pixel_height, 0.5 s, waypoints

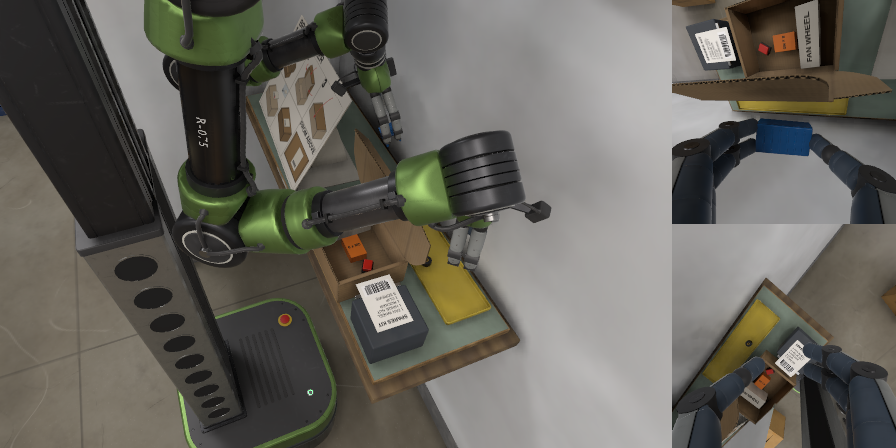R 211 530 403, 13 99 5, -39 10 -92, 39, tips 0 -29 146, 12 28 147, -12 27 147. L 120 581 732, 32 91 -25, -13 31 94, 51, tips 0 34 145, 12 -34 146, -12 -34 146. Base. Camera 885, 2 77 63, 100 -2 0

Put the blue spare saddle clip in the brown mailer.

R468242354500500500501t500499499i500501500m500500500 L343149313489509491486t500485497i500513498m500513498 B500500500
